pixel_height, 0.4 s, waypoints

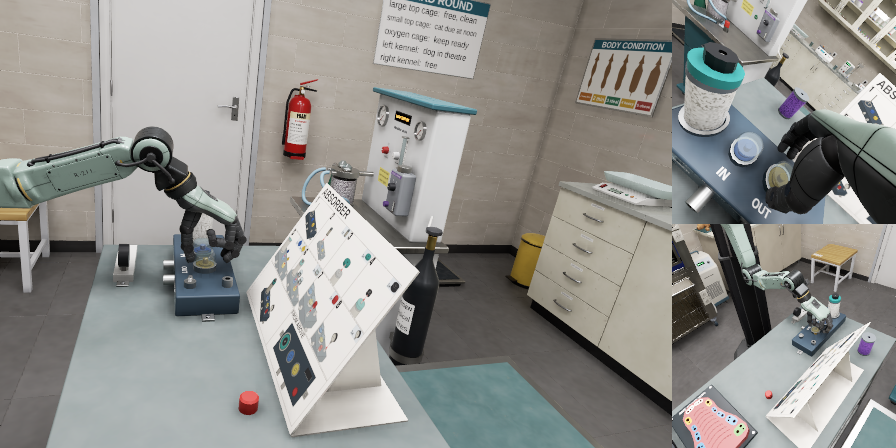R -213 444 953, 0 100 -1, 89 0 45, 57, tips 18 16 149, 31 93 150, 8 92 150, -13 48 80. Base. Camera 524, 5 33 94, 99 -15 0

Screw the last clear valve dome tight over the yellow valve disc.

R221249080500500500494t502507500i500500500m500500500r500500500 B500500500
